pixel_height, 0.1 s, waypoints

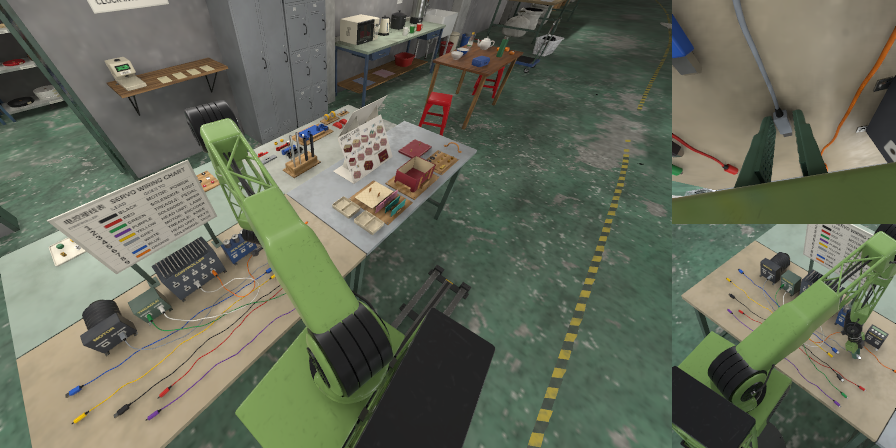R -277 1058 731, 24 94 25, -72 0 69, 24. Base. Camera 1062, 0 75 66, 100 0 0

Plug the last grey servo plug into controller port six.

R280251004500500500476 B500500500
